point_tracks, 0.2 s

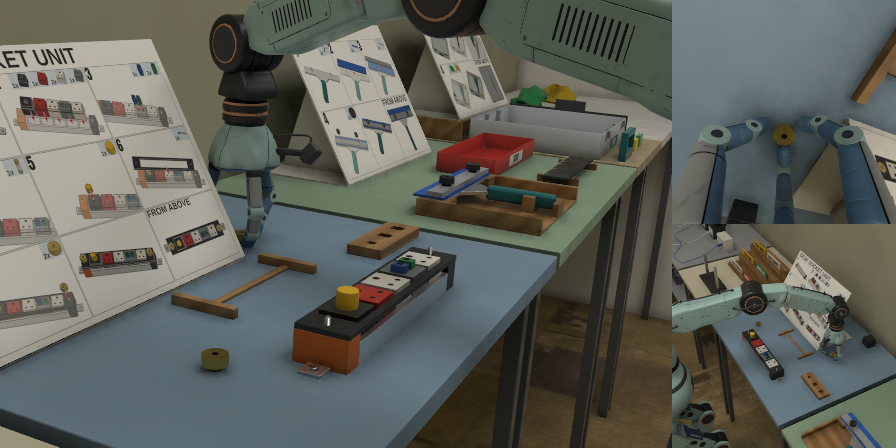R -128 11 1180, -6 96 27, -59 19 -79, 36, tips 0 -26 146, 22 13 147, -22 13 147. Base. Camera 1145, 6 -96 -26
0: (243.4, 143.5, 1.148)
1: (254.3, 226.9, 1.202)
2: (226.8, 234.8, 1.159)
3: (0.000, -0.026, 0.146)
4: (0.022, 0.013, 0.147)
5: (-0.022, 0.013, 0.147)
base: (0.000, 0.000, 0.000)

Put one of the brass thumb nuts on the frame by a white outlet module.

0: (243.4, 143.2, 1.148)
1: (252.5, 227.1, 1.200)
2: (228.6, 234.0, 1.161)
3: (0.000, -0.021, 0.146)
4: (0.018, 0.010, 0.147)
5: (-0.017, 0.010, 0.147)
